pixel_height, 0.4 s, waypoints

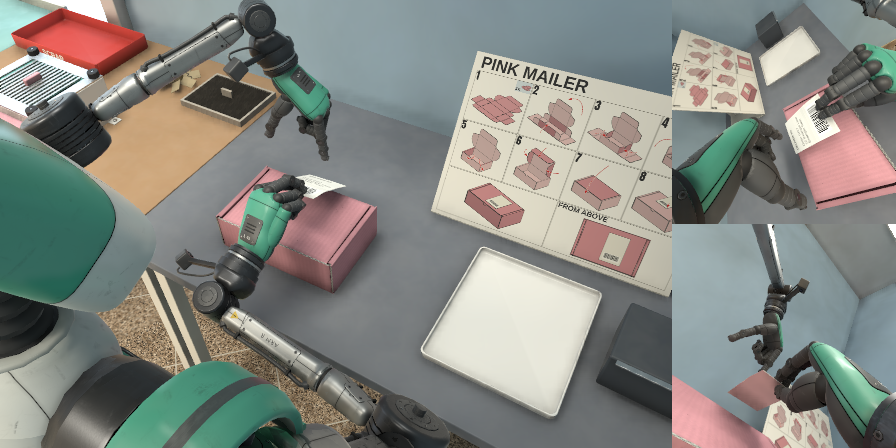R -95 629 681, 59 27 76, 9 -96 27, 0, tips 15 39 124, 24 50 125, 7 50 125, -10 42 56, -22 42 51. L -96 612 786, -24 97 8, -90 -25 35, 62, tips 15 6 124, 15 -99 126, 7 -43 74, -10 -40 66, -21 -39 60. Base. Camera 783, -4 72 69, 100 5 0

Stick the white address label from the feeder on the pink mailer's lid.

R294201131499500501501t501512496i498493497m498494496r499500501l501500500 L297142171500500500499t499500501m500500500r500500500l500500499 B500500500
